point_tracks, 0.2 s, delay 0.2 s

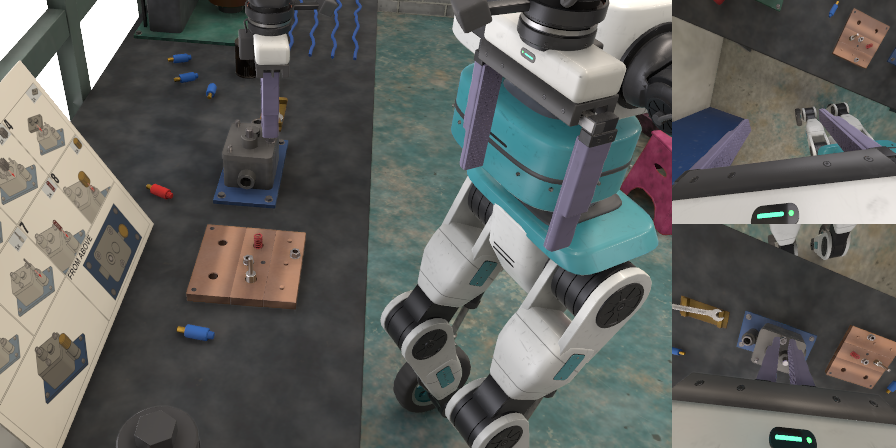R -105 -157 1176, -5 77 63, 14 63 -76, 16. L 173 -30 721, -6 77 63, -44 -59 68, 128. Base. Camera 727, 6 -77 -63
0: (268.8, 55.4, 1.100)
1: (268.2, 118.5, 1.190)
2: (269.7, 130.5, 1.162)
10: (541.0, 83.0, 0.645)
11: (469.5, 153.2, 0.771)
12: (561.8, 238.1, 0.671)
base: (0.000, 0.000, 0.000)

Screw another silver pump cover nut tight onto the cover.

0: (262.4, 60.4, 1.031)
1: (253.7, 126.0, 1.122)
2: (272.5, 141.1, 1.092)
10: (541.1, 83.2, 0.645)
11: (469.6, 153.4, 0.771)
12: (561.8, 238.4, 0.671)
